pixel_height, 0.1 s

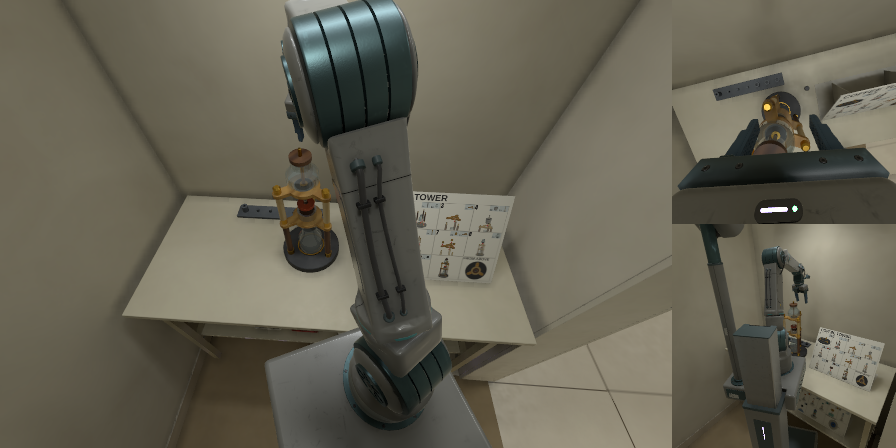R -50 427 617, 4 98 19, 98 0 -21, 72. Base. Head -19 52. Camera 861, 0 79 62, 100 0 0

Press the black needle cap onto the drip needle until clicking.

R328145395492496501500 B500500500
